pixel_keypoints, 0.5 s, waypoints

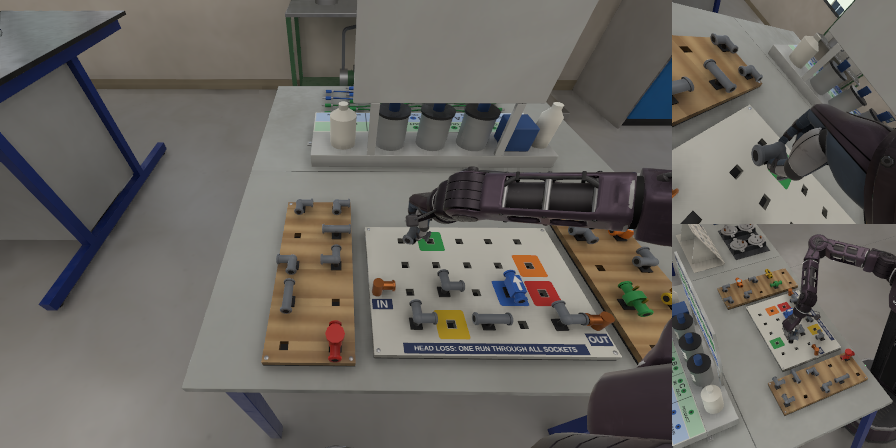R 166 10 642, 0 68 73, -17 -72 67, 14, tips 12 20 104, 12 55 106, 5 37 59, -9 34 53, -18 33 48. Base. Head -15 47. Camera 572, 0 -68 -74

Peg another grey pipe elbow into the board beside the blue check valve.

R658463484640532494632522477t500503500i500496500m500500500r500500500l500500500 B500500500
